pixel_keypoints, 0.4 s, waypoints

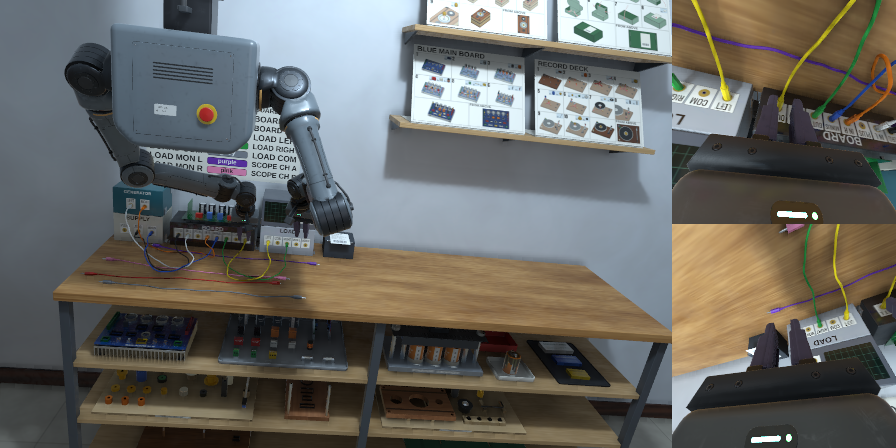R -118 31 1705, -3 73 68, -98 -17 14, 20. L -343 45 1833, -16 71 69, -98 -6 -17, 20. Base. Camera 1549, 11 -94 -32

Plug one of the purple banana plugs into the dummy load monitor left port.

R462475525474517515465512524 L400478480389514474400513481
